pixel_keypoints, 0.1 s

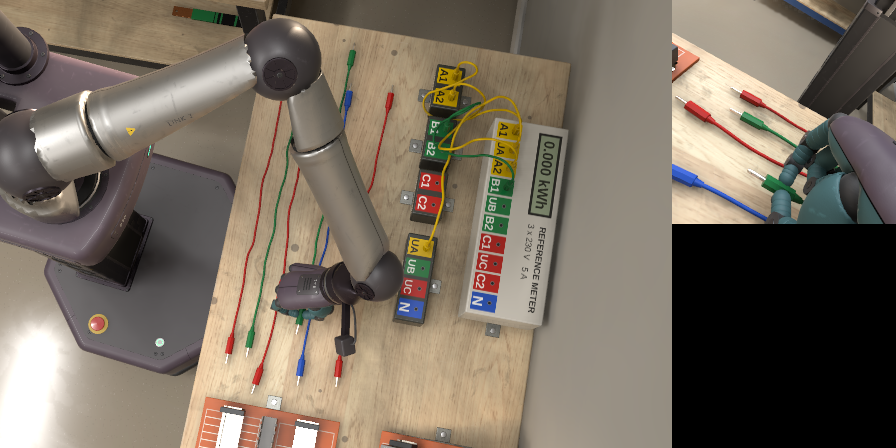R -59 149 1397, -2 40 92, -98 -17 5, 0, tips 18 35 107, 19 54 109, 7 44 63, -10 41 57, -22 41 52. Base. Camera 1435, -2 -20 -98

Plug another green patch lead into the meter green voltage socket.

R463597490470632491459629491t503526480i507473475m500500500r500500500l500500500 B500500500
